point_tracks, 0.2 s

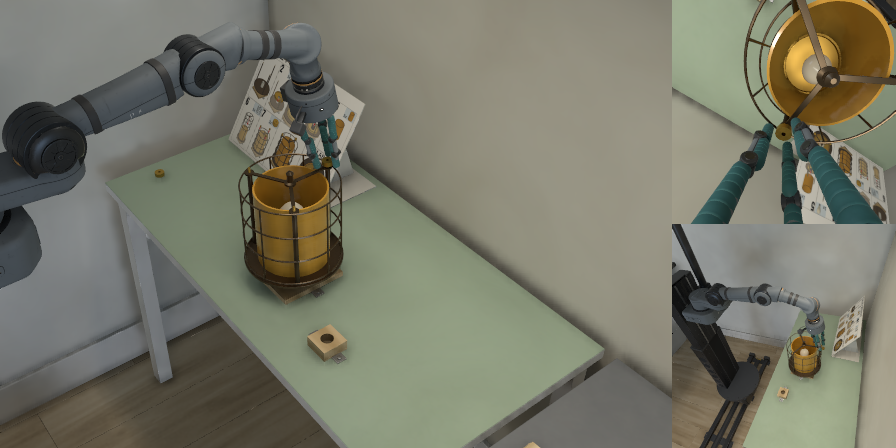R -20 -143 1851, 17 68 71, -90 40 -17, 33. Base. Camera 1333, -1 -78 -63
0: (315.2, 114.0, 1.765)
1: (336.6, 152.2, 1.855)
2: (314.4, 161.7, 1.846)
base: (0.000, 0.000, 0.000)

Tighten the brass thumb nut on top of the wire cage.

0: (315.4, 114.4, 1.764)
1: (332.8, 149.7, 1.863)
2: (318.2, 164.8, 1.837)
